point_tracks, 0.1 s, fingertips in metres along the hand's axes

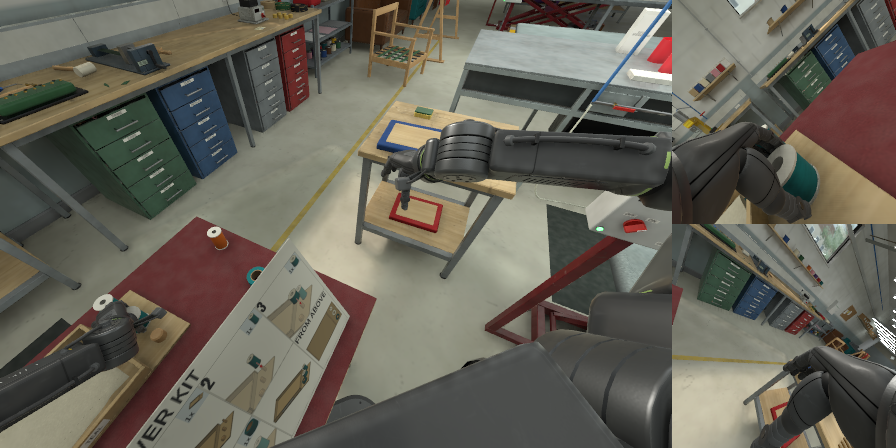R 126 -79 537, -4 53 85, -31 -81 50, 81, tips 13 -11 103, 18 86 105, 3 90 106, -10 90 102, -23 88 86. L -514 240 631, -20 49 85, 77 61 -18, 63, tips 12 -1 105, 18 -77 106, 4 -77 105, -11 -78 102, -23 -79 90. Base. Head -18 50. Camera 680, 0 -64 -77
0: (410.2, 141.4, 0.435)
1: (404.0, 204.6, 0.512)
2: (384.2, 169.9, 0.562)
3 thumb: (0.013, -0.011, 0.103)
4 index: (0.018, 0.086, 0.105)
5 middle: (0.003, 0.090, 0.106)
6 ring: (-0.010, 0.090, 0.102)
7 little: (-0.023, 0.088, 0.086)
10: (104.2, 308.3, 0.530)
11: (142.3, 329.2, 0.624)
12: (121.7, 306.9, 0.639)
13 thumb: (0.012, -0.001, 0.105)
14 index: (0.018, -0.077, 0.106)
15 middle: (0.004, -0.077, 0.105)
16 ring: (-0.011, -0.078, 0.102)
17 little: (-0.023, -0.079, 0.090)
base: (0.000, 0.000, 0.000)
head: (-0.313, 0.872)

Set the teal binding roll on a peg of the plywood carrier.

0: (410.1, 141.4, 0.435)
1: (404.0, 204.6, 0.512)
2: (384.2, 170.0, 0.562)
3 thumb: (0.013, -0.010, 0.103)
4 index: (0.018, 0.089, 0.104)
10: (103.2, 307.8, 0.528)
11: (141.7, 329.0, 0.622)
12: (120.8, 306.4, 0.637)
13 thumb: (0.012, 0.000, 0.105)
15 middle: (0.004, -0.078, 0.105)
16 ring: (-0.011, -0.077, 0.102)
17 little: (-0.023, -0.079, 0.091)
head: (-0.311, 0.873)
